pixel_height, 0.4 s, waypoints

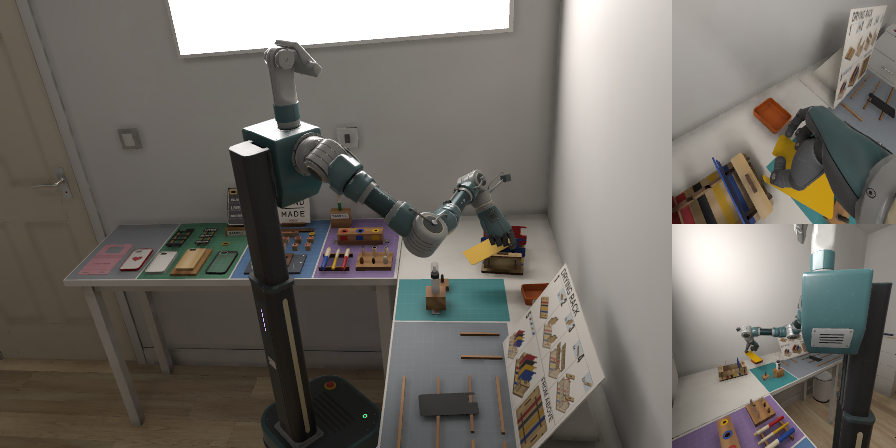R 431 974 1627, 27 94 19, 27 12 -96, 20, tips 17 22 107, 18 70 107, 7 44 63, -10 42 56, -22 42 51. Base. Camera 1115, -5 46 89, 99 11 0

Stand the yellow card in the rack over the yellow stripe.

R505224161482445496485t501516494i502486494m500500500r500499500l501499501 B500500500
